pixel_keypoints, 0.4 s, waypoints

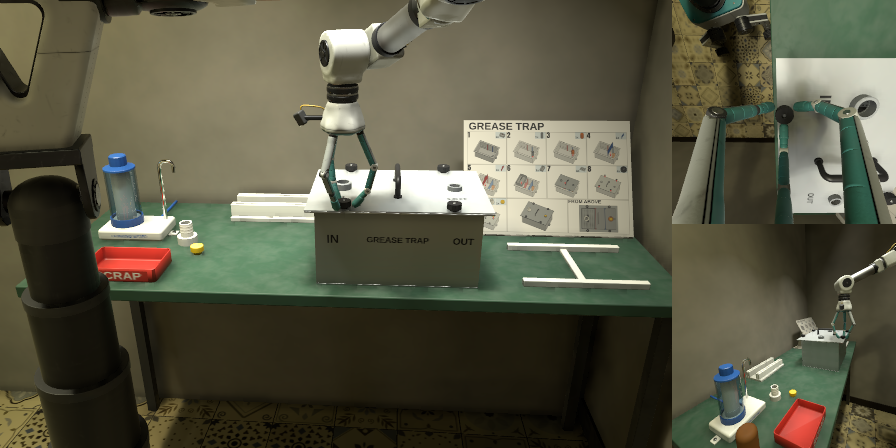R 15 -45 1169, 1 92 39, 57 -33 75, 33, tips 0 -23 200, 20 12 199, -20 11 200. Base. Camera 610, -1 -92 -39

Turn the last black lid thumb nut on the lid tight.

R506379500508471500506460500t500505500i496498500m505497500 B500500500
